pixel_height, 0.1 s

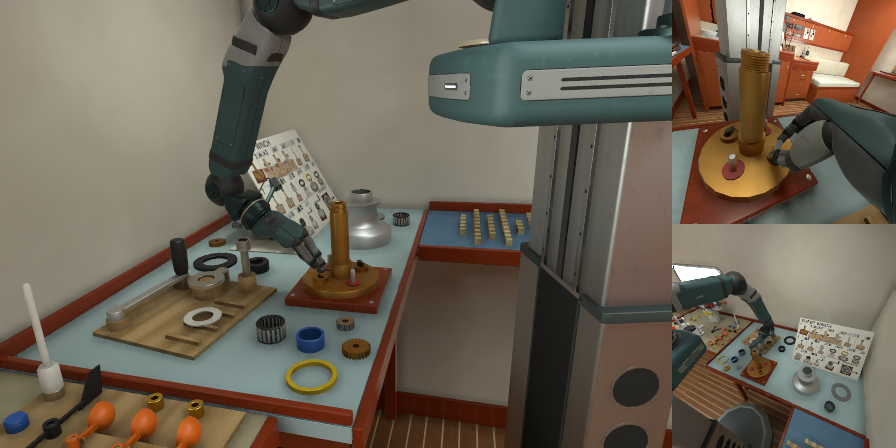R -52 340 828, 52 84 17, 51 -14 -85, 5, tips 15 34 124, 16 63 126, 6 44 67. Base. Camera 408, -1 30 95, 100 4 0

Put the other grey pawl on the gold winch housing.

R316264066500499500495t501508498i501489497m500501499 B500500500
